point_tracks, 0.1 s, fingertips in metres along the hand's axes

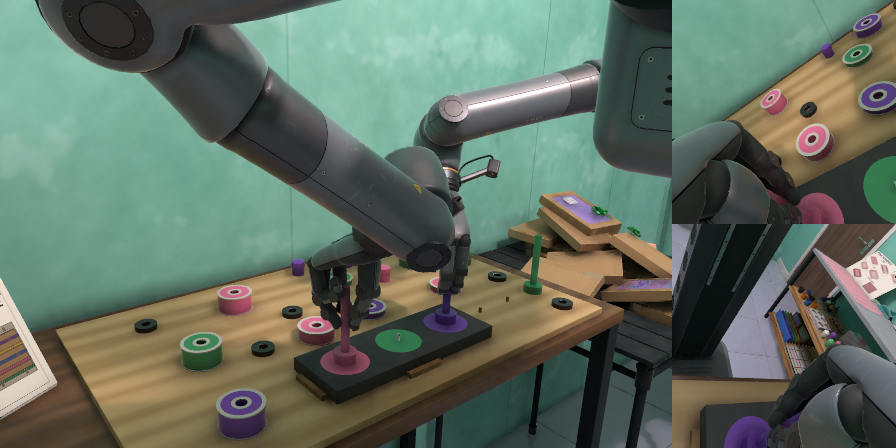R 168 86 871, -1 95 30, -6 30 -95, 0, tips 17 39 123, 24 54 124, 6 57 124, -13 40 59. L 16 121 762, -1 95 30, 73 21 -65, 1, tips 17 -38 123, 24 -53 124, 6 -57 124, -13 -42 58. Camera 447, 0 -95 -31
0: (454.0, 203.4, 0.835)
1: (447.7, 278.6, 0.880)
2: (449.4, 283.9, 0.861)
3 thumb: (0.017, 0.039, 0.123)
4 index: (0.024, 0.054, 0.124)
5 middle: (0.006, 0.057, 0.124)
6 ring: (-0.013, 0.040, 0.059)
10: (348.3, 228.0, 0.726)
11: (353.2, 318.3, 0.756)
12: (341.4, 313.4, 0.769)
13 thumb: (0.017, -0.038, 0.123)
14 index: (0.024, -0.053, 0.124)
15 middle: (0.006, -0.057, 0.124)
16 ring: (-0.013, -0.042, 0.058)

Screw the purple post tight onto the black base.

0: (454.0, 203.0, 0.832)
1: (447.8, 278.2, 0.879)
2: (449.3, 283.6, 0.860)
3 thumb: (0.021, 0.069, 0.108)
4 index: (0.024, 0.042, 0.118)
5 middle: (0.006, 0.042, 0.116)
6 ring: (-0.013, 0.041, 0.058)
10: (348.3, 227.5, 0.726)
11: (352.9, 317.7, 0.755)
12: (341.6, 312.9, 0.769)
13 thumb: (0.019, -0.058, 0.115)
14 index: (0.023, -0.043, 0.120)
15 middle: (0.006, -0.046, 0.119)
16 ring: (-0.013, -0.042, 0.057)
